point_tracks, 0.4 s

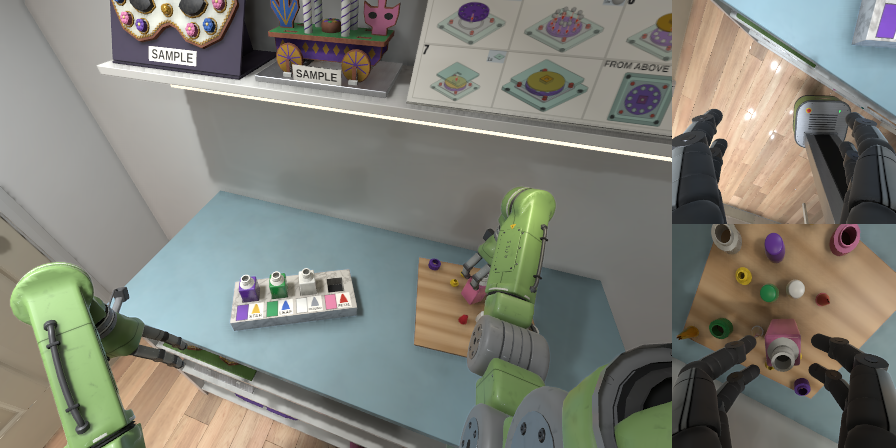R 399 142 786, 0 70 71, -94 24 -24, 58, tips 18 -37 147, 18 37 147, -18 36 146, -18 -37 146. L -391 274 583, 0 71 71, 99 -12 12, 126, tips 18 74 147, 18 -74 147, -18 -74 147, -18 74 147. Base. Head -10 45. Camera 772, 0 -71 -71
0: (500.8, 246.7, 0.701)
1: (494.4, 271.3, 0.795)
2: (470.7, 279.6, 0.777)
3: (0.018, -0.037, 0.147)
4: (0.018, 0.037, 0.147)
5: (-0.018, 0.036, 0.146)
6: (-0.018, -0.037, 0.146)
10: (106.7, 333.3, 0.498)
11: (178.1, 353.3, 0.592)
12: (100.3, 366.3, 0.574)
13: (0.018, 0.074, 0.147)
14: (0.018, -0.074, 0.147)
15: (-0.018, -0.074, 0.147)
16: (-0.018, 0.074, 0.147)
base: (0.000, 0.000, 0.000)
head: (-0.173, 0.784)

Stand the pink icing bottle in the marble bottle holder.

0: (496.2, 254.8, 0.722)
1: (490.5, 277.8, 0.816)
2: (467.5, 285.9, 0.798)
6: (-0.018, -0.036, 0.146)
10: (106.7, 333.3, 0.498)
11: (178.2, 353.2, 0.592)
12: (100.4, 366.2, 0.574)
